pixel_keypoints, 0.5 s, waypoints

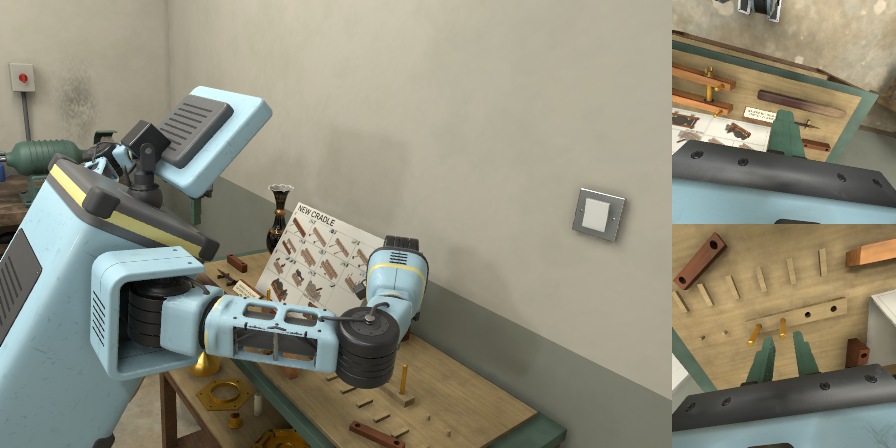R 117 258 1123, -8 95 31, -59 -29 75, 26. L -388 -12 1424, -5 96 28, -61 -25 75, 0. Base. Camera 1487, 7 -95 -30

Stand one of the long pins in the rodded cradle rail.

R558605501560686501546671501 L359429500358490502363495498
